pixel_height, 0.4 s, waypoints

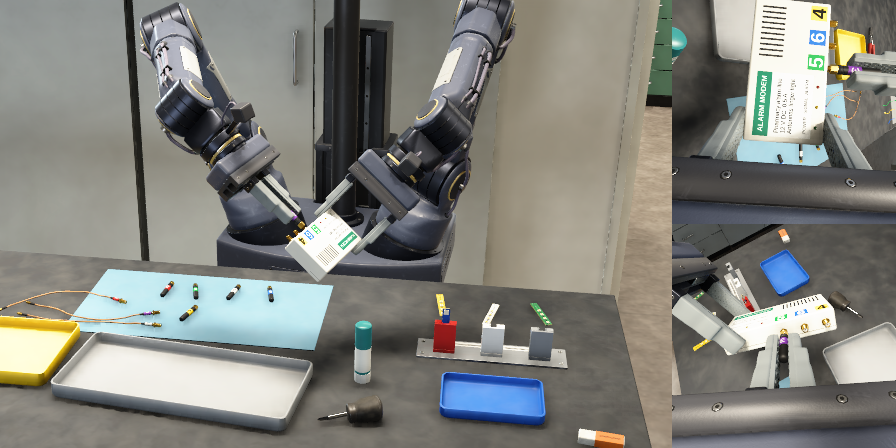R -63 606 1421, 71 62 -33, -51 14 -85, 8. L 16 646 1448, -70 68 -24, -71 -62 32, 70. Camera 845, 1 40 92, 100 -1 0

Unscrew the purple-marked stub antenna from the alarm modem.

R287211238419431536492 L340228199500500500490
